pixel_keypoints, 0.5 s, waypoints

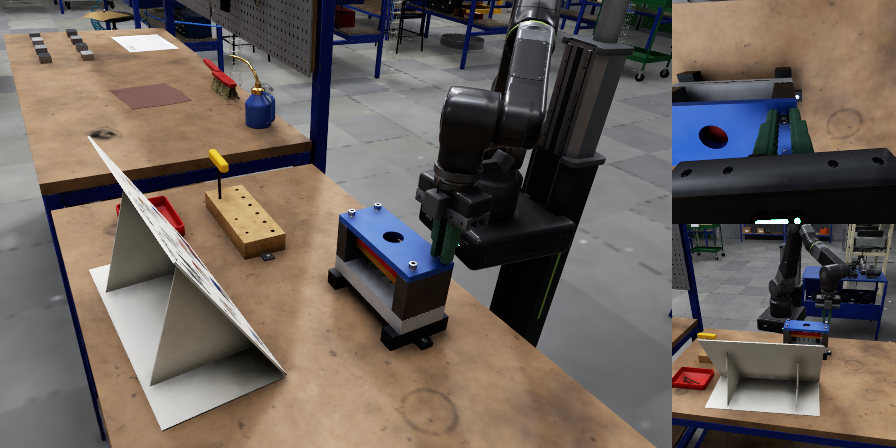R 169 44 849, -6 86 51, 54 46 -71, 12. Base. Camera 624, 6 -86 -51

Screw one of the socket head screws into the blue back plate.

R617439500609535498601545502 B500500500
